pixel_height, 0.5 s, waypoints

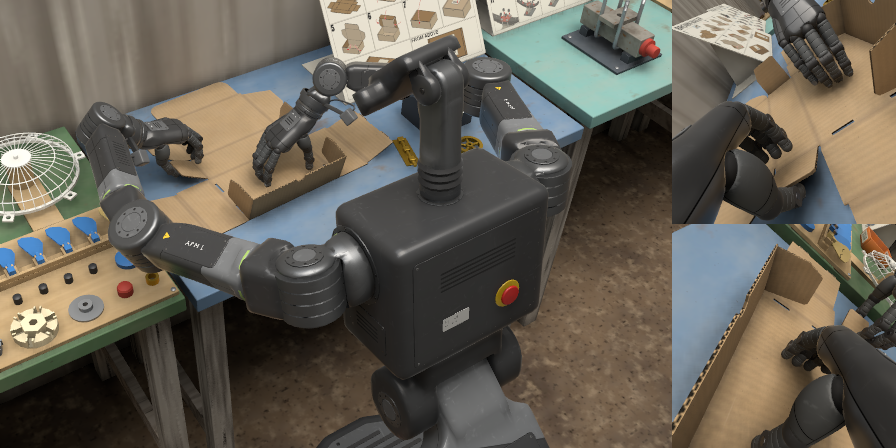R -61 1194 1387, -2 100 -1, -85 -2 -53, 86, tips 16 -5 124, 21 96 125, 4 96 125, -12 98 122, -27 97 106. L -268 1174 1380, 23 96 18, -76 29 -58, 36, tips 15 -21 124, 21 -72 125, 4 -72 125, -13 -73 121, -28 -75 109. Base. Camera 1211, 2 69 72, 100 -3 0

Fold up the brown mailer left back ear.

R288176004499501499496t499506501i500500500m499503501r500499500l500500500 L203144064499501501499t500500500i500500500m500500500r500501500l500501500 B500500500
